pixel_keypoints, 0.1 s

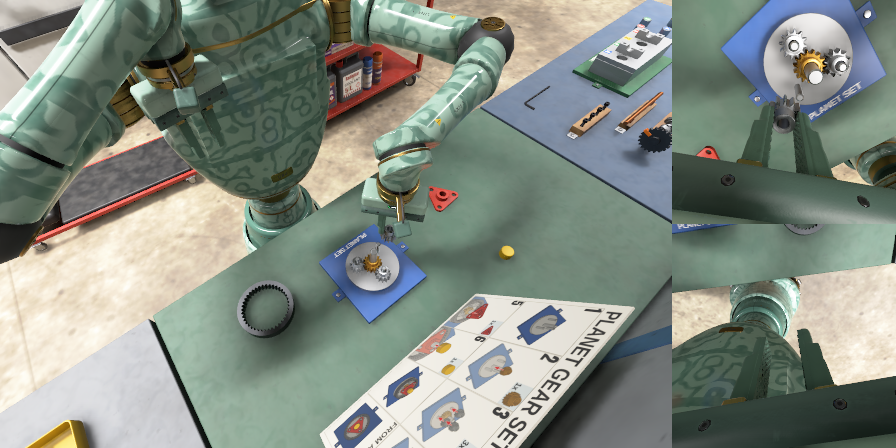R -211 -132 534, 4 55 84, -72 59 -35, 27. L 108 9 655, 5 54 84, -97 -17 17, 20. Base. Camera 690, -4 -55 -84

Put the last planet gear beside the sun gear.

R338278500 L550449500539504497549506502
